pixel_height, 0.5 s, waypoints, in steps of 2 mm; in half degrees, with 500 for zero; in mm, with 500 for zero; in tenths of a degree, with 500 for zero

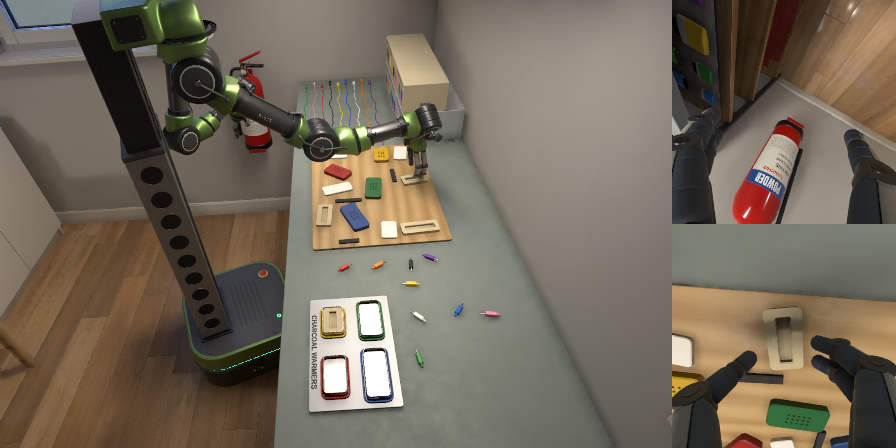R 229 890 1274, 0 100 0, 21 0 -98, 58, tips 0 -38 145, 12 36 146, -12 37 146. L -429 948 1725, 18 88 45, -89 33 -30, 126, tips 0 75 145, 12 -74 147, -12 -74 147. Base. Camera 1813, -4 67 75, 100 6 0

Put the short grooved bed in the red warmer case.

R413176443500500500501t500500500i500500500m500501500 L250127432 B500500500
